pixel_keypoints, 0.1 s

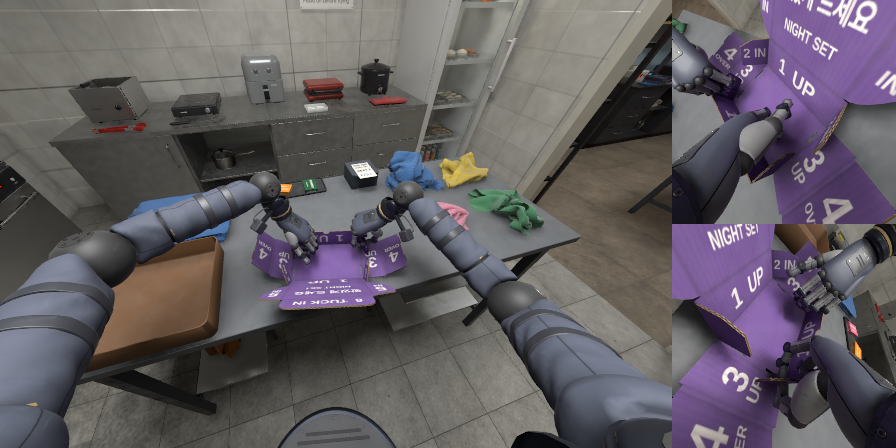R 88 61 712, 7 58 81, -100 5 4, 0, tips 18 37 106, 24 50 107, 7 45 63, -10 42 56, -22 41 51. L -134 82 672, -33 66 68, -94 -28 -18, 0, tips 64 -96 79, 23 -81 105, 5 -84 111, -13 -81 107, -31 -69 91. Base. Camera 1418, 0 -72 -70

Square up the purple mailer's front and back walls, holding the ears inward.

R531494498535528498525528498t503509495i496494495m500499500r499500501l500500500 L463500500451538500458540500t500499500m500499500r500503499l500499501 B500500500
